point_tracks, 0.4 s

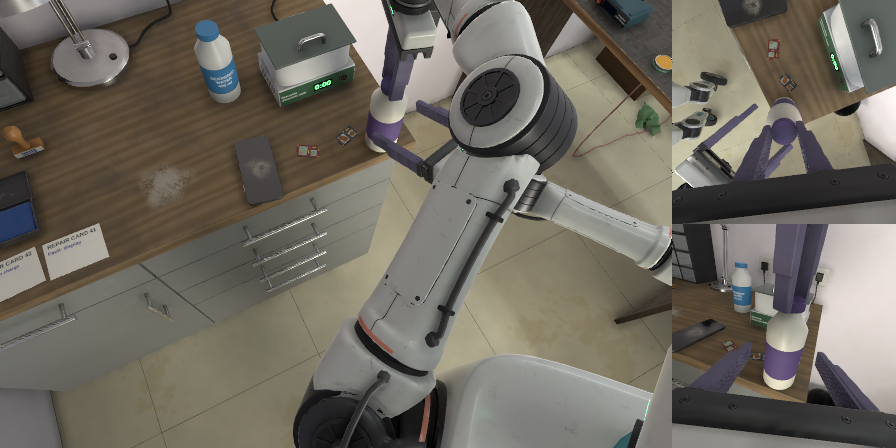R 123 -190 812, -62 -52 58, 76 -59 28, 104. L 100 -248 752, -3 40 92, -18 -91 39, 40. Camera 765, 3 -39 -92
0: (449.3, 149.5, 0.743)
1: (376.2, 140.4, 0.795)
2: (422.9, 105.7, 0.830)
10: (403.9, 25.6, 0.641)
11: (388.1, 68.6, 0.763)
12: (395.8, 95.1, 0.740)

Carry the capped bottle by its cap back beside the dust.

0: (487.0, 175.3, 0.706)
1: (407.7, 164.0, 0.758)
2: (455.1, 126.7, 0.792)
10: (384.1, 16.6, 0.612)
11: (371.4, 64.7, 0.731)
12: (377.7, 87.7, 0.712)
